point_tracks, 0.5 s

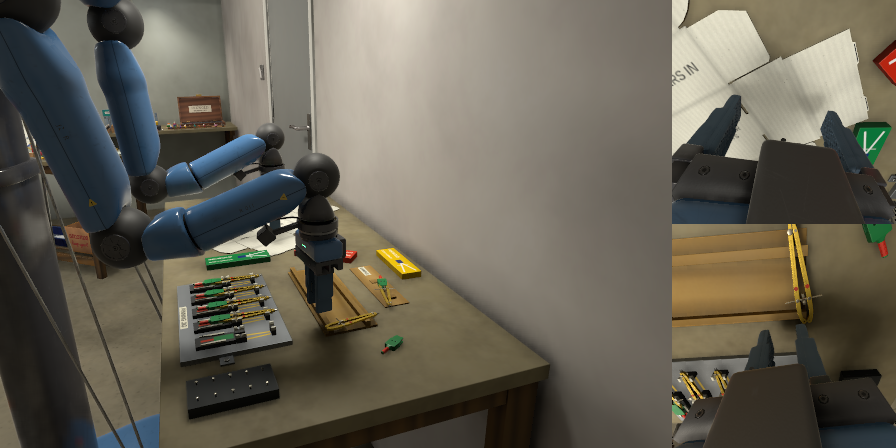R -29 135 817, 1 95 32, 43 28 -86, 28. L -168 -14 1275, 2 95 31, 13 31 -94, 94. Base. Camera 441, -2 -95 -31
0: (316.8, 235.5, 0.779)
1: (313.0, 293.7, 0.838)
2: (323.9, 305.2, 0.797)
10: (271.5, 175.4, 1.238)
11: (274.1, 224.5, 1.222)
12: (274.0, 212.2, 1.329)
base: (0.000, 0.000, 0.000)

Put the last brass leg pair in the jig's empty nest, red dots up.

0: (353.4, 242.7, 0.784)
1: (347.0, 300.3, 0.842)
2: (360.6, 311.7, 0.801)
10: (271.6, 175.4, 1.238)
11: (274.1, 224.6, 1.222)
12: (274.1, 212.2, 1.329)
